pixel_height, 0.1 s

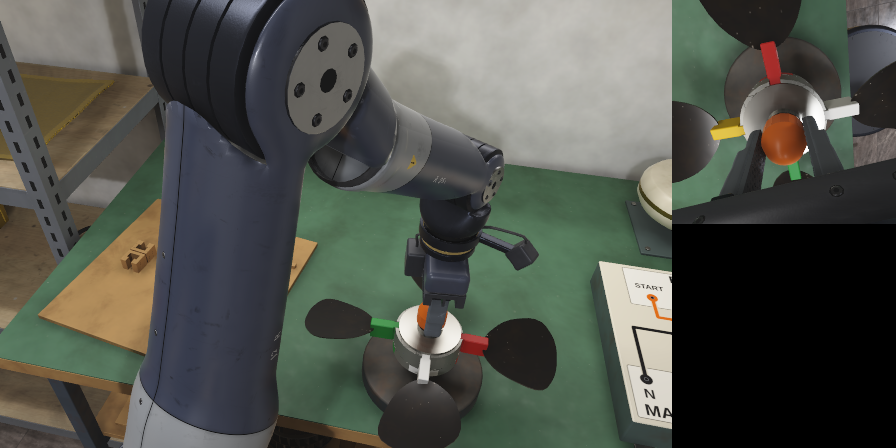R 137 558 481, -1 100 -1, -10 -1 -99, 37. Base. Camera 692, 1 65 76, 100 -2 0

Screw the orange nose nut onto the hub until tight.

R431313133499560499497 B500500500
